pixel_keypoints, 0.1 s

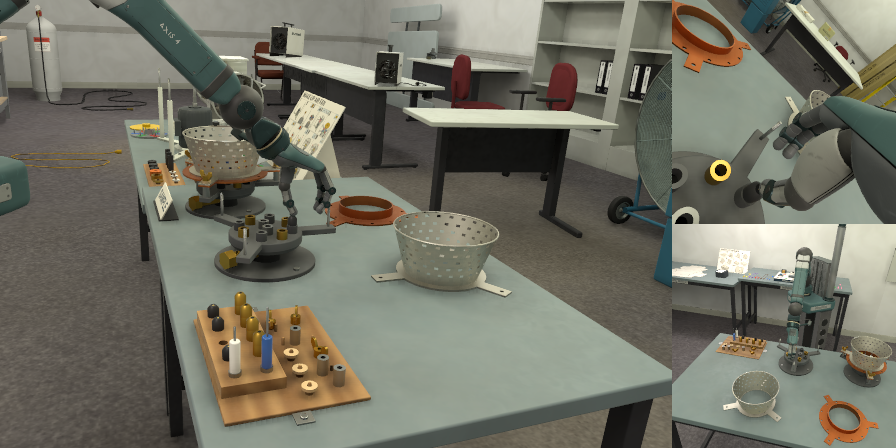R -59 -32 1167, 3 93 36, 93 -16 34, 35, tips 14 22 124, 23 73 125, 7 73 125. Base. Camera 459, 5 -94 -32

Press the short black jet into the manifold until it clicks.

R466396504454489503484482504t501499500i500500500m500500500 B500500500
